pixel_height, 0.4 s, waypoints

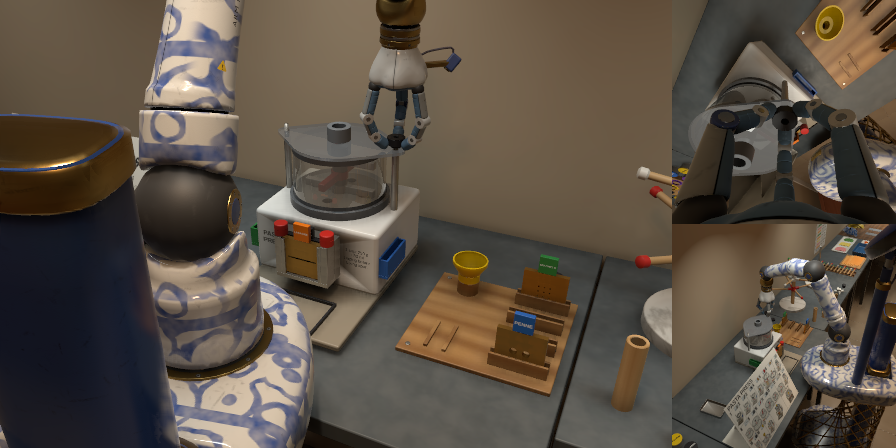R 90 392 992, -1 100 0, -24 0 -97, 23, tips 0 -18 146, 18 9 146, -17 11 146. Base. Camera 654, -1 48 88, 100 2 0

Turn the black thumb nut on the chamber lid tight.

R395137262500500500503t500498500i501500500m498501500 B500500500
